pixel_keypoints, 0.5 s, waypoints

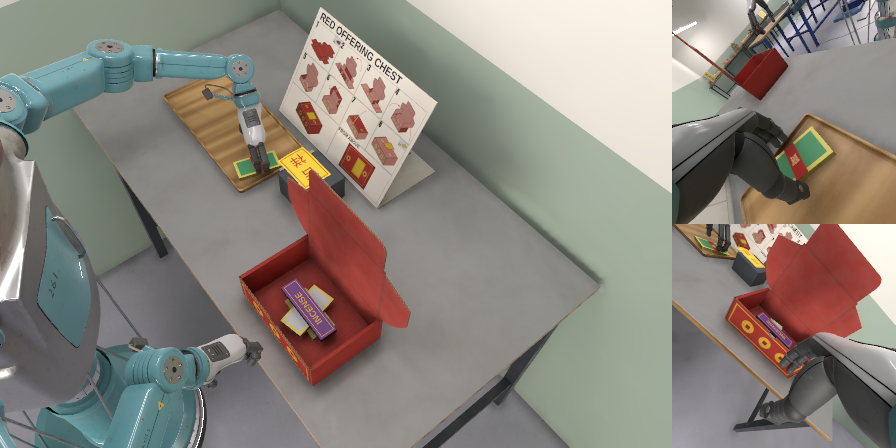R -192 264 1082, 0 57 82, 78 -52 35, 60, tips 15 9 124, 21 84 126, 4 84 125. L -201 -168 1492, 0 57 82, -38 -76 53, 69, tips 15 -5 124, 21 -89 125, 4 -89 125. Base. Camera 1173, -1 -56 -83

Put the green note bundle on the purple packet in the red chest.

R383676500375736499413694501t500500500i500500500m500500500 L411346512412376512424416510t500500500i500500500m500500500 B500500500
